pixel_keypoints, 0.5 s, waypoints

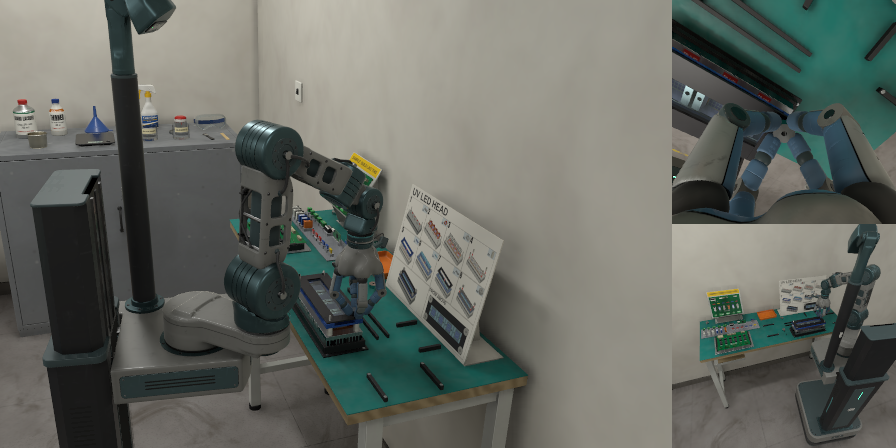R 49 193 1440, -2 94 35, 14 35 -93, 17, tips 0 -18 156, 18 0 157, 0 19 157, -19 0 156. Base. Camera 792, 3 -93 -36

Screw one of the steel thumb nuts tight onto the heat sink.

R522554500523622494518628506t500518490i471500482m501470481r528500482 B500500500
